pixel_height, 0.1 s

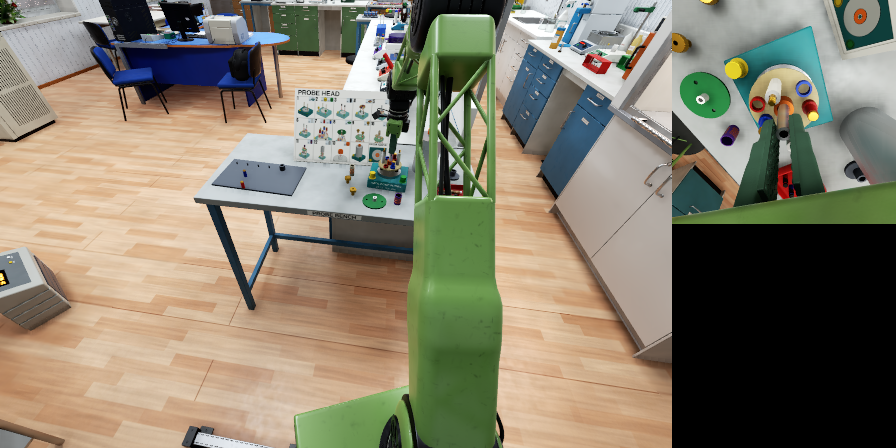R 212 547 969, 0 100 0, 33 0 94, 13. Base. Camera 679, 0 69 73, 100 0 0

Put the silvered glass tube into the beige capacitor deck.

R391153127500500500497 B500500500
